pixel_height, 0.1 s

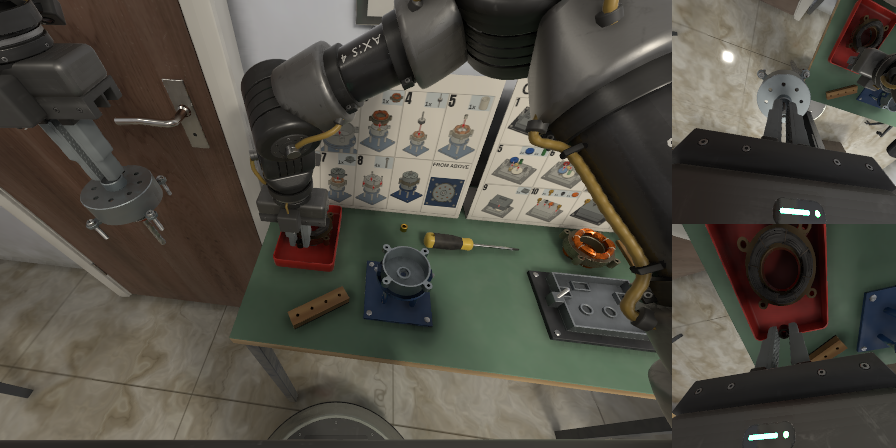R -70 440 329, 0 100 0, 99 0 -12, 15. L -269 208 260, 0 100 0, 100 0 -2, 7. Base. Head 0 50. Camera 510, 0 77 64, 100 0 0

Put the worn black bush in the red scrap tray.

R299242059500500500485 L101166303500500500493 B500500500
